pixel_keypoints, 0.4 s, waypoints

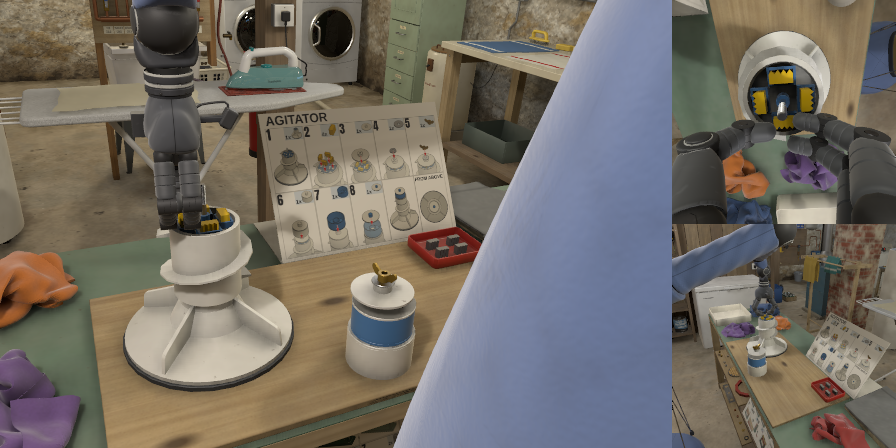R -221 -8 791, -6 89 45, 30 44 -84, 16, tips 0 -21 159, 15 19 161, -15 15 159. Camera 576, 5 -89 -44

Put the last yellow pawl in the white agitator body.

R337367500342481502344499498t500497500i500503500m500503500
